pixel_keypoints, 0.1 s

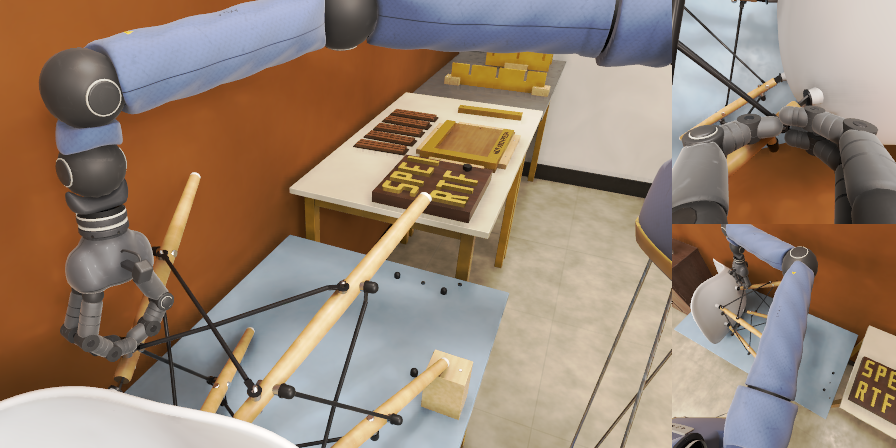R -294 173 746, 1 93 38, -66 29 -69, 0, tips 0 -13 159, 15 4 157, -15 12 162. Base. Camera 889, 0 -86 -51

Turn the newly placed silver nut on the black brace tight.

R277569501300676502284688498t500497499i500504500m500504500 B500500500
